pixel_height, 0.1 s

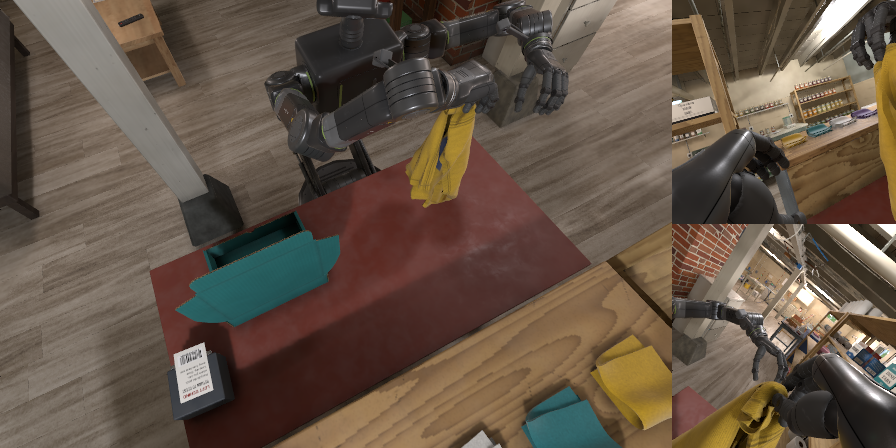R 229 480 523, 34 91 24, 75 -42 52, 0, tips 24 57 119, 20 72 125, 6 42 123, -12 55 122, -27 57 110. L 436 602 639, -26 69 -67, -24 63 74, 51, tips 15 -14 124, 21 -80 125, 4 -79 125, -12 -81 122, -27 -83 109. Base. Camera 932, -4 88 48, 100 5 0

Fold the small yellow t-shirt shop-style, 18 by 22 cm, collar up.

R475096450500503500500t496518488i500484496m499495497r500500500l500500500 L535104328506498497500t500500500i500501500m500500500r500500500l500500500 B500500500
